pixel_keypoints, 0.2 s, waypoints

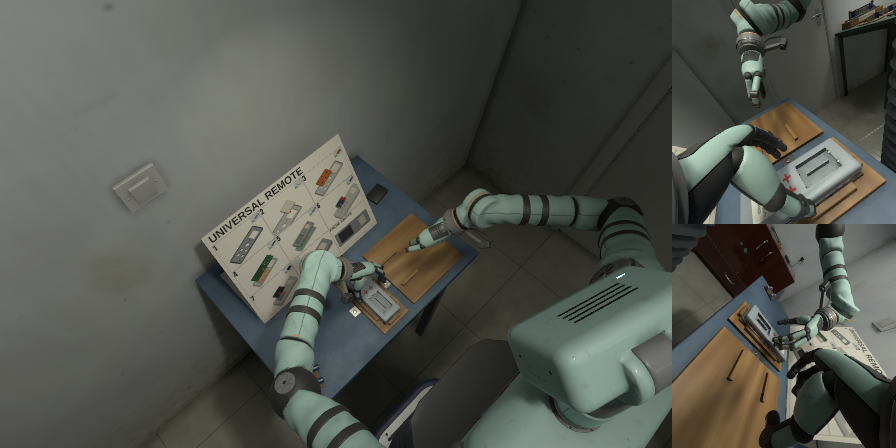R 215 58 1162, -20 30 94, -91 30 -29, 31, tips 13 10 91, 13 69 92, 5 37 62. L 89 164 1137, 28 69 67, -73 61 -32, 65, tips 13 0 105, 18 -78 106, 3 -78 105. Base. Camera 1126, -3 -50 -86

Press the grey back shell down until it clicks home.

R601513500591526501572537499t500500500i500500500m500500499 L523550500521613499547577501t500500500i500500500m500500500 B500500500
